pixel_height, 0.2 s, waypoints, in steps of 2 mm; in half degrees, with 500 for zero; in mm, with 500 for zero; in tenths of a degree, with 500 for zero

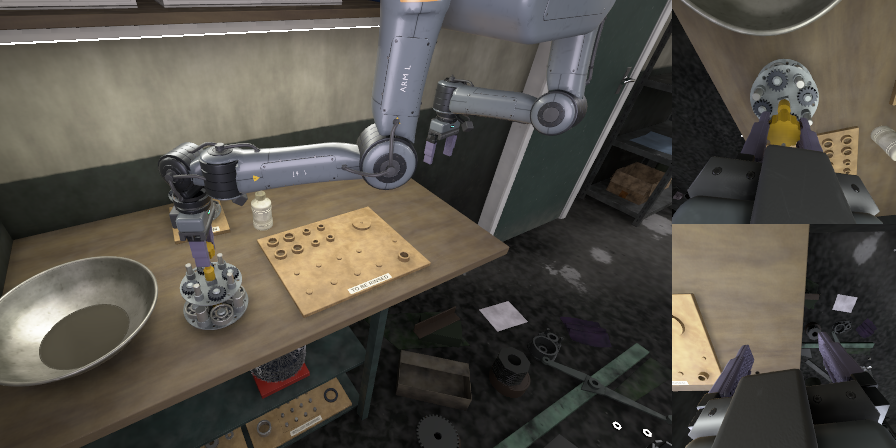R 361 518 1098, 0 100 0, 77 0 64, 94. L -260 524 585, 0 100 0, -8 0 100, 40. Base. Camera 1519, 2 60 80, 100 -4 0

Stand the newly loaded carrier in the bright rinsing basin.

R437154501 L203254496500597500490 B500500500
